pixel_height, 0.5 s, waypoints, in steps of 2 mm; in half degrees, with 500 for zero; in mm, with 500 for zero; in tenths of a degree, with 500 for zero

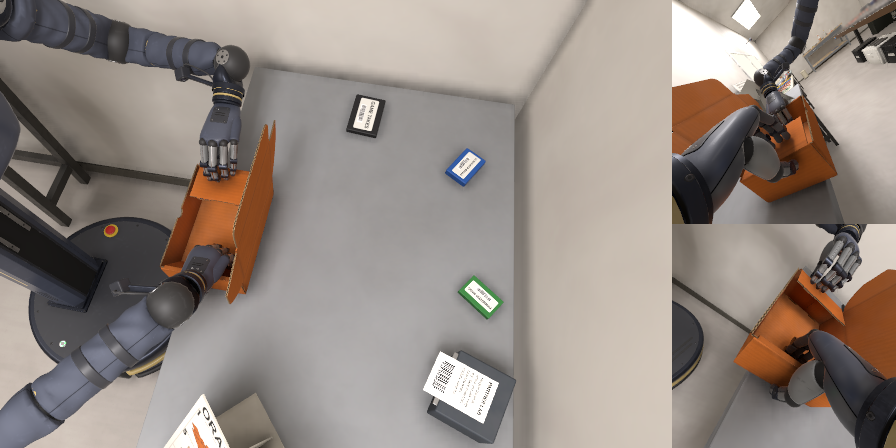R -241 915 297, 1 100 3, 17 -3 99, 40, tips 15 19 124, 21 74 126, 4 74 125, -13 75 122, -28 77 109. L -234 846 507, -6 86 -51, 11 52 85, 35, tips 15 -19 125, 21 -68 126, 4 -70 125, -13 -64 122, -28 -66 109. Base. Camera 1732, 2 91 41, 100 -2 0

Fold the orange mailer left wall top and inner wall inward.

R208275406499500500485t501506499i501501500m500500500l500500500 L218166442473503505526t500510500i500481500m500486500r500480500l501482500 B500500500
